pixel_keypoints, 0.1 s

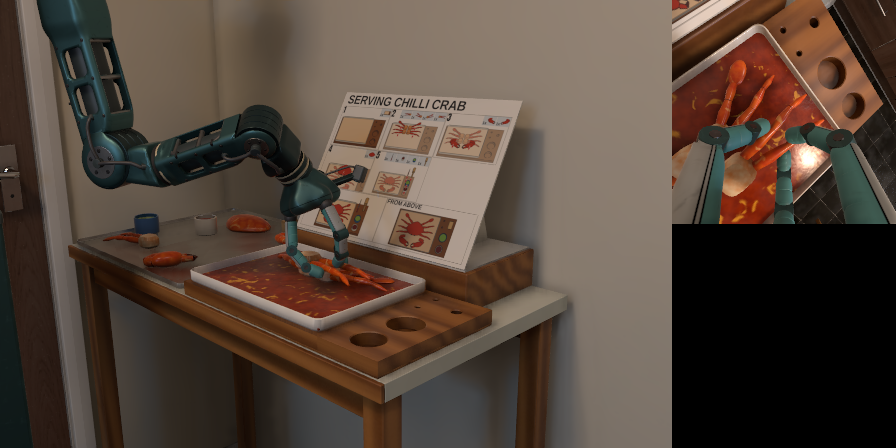R -3 63 1145, 36 93 5, -42 20 -89, 28, tips 0 -28 152, 9 5 146, -24 14 152. Base. Camera 434, -2 -97 -25

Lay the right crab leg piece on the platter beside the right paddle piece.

R472461502502560498494568509t500513495i500500499m515489493 B500500500
